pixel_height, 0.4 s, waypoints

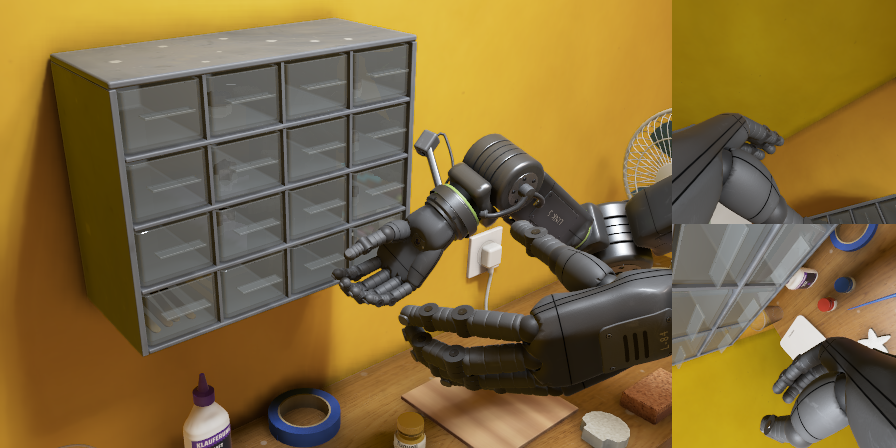R 13 367 708, -77 -6 -64, -29 92 26, 21, tips 13 22 105, 18 56 105, 3 56 105, -10 57 102, -23 58 92. L 83 220 408, -61 5 79, 74 -32 60, 81, tips 13 10 103, 18 -89 104, 3 -89 105, -11 -90 102, -24 -88 86. Camera 769, 0 41 91, 100 0 0

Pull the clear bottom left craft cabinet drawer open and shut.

R277299379479550483499t500500500i500500500r500500500l500500500 L472276549500500500500
